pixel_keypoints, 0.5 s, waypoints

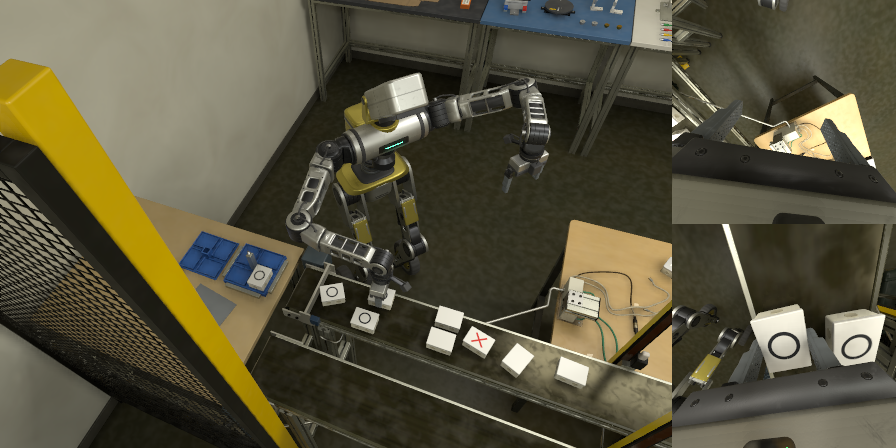R 152 237 1575, 7 60 80, -33 77 -55, 59. L 602 -137 1543, 8 60 80, 90 -39 20, 110. Base. Camera 1456, -8 -60 -80

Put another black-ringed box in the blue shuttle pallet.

R517547487522564486516590489 L691397500 B500500500
